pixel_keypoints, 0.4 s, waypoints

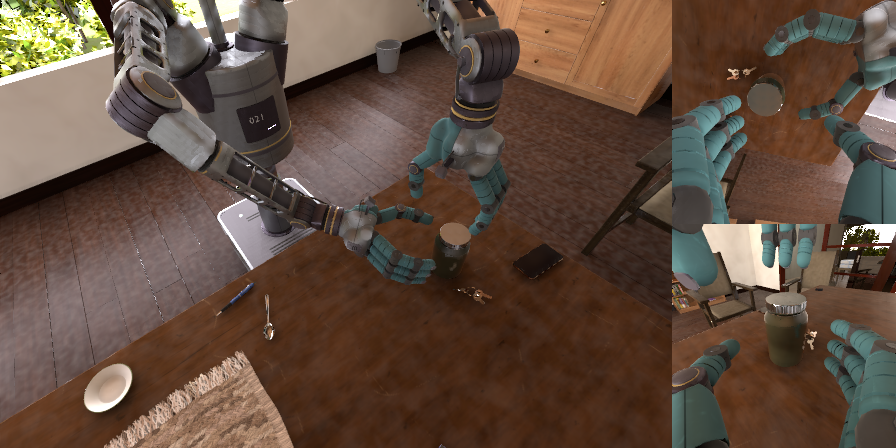R 240 54 900, 97 25 -5, -23 74 -63, 155, tips 0 -93 232, 37 90 234, 0 90 234, -37 90 234. L 282 -54 810, 7 67 74, -79 -42 45, 143, tips 0 87 232, 37 -84 235, 0 -84 235, -37 -84 234. Camera 812, -8 -67 -74

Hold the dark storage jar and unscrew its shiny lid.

R560521497602508488601571507t500510500i500480500m500480500r500480500 L621409499585451494639484504t500491500i500511500m500511500r500511500
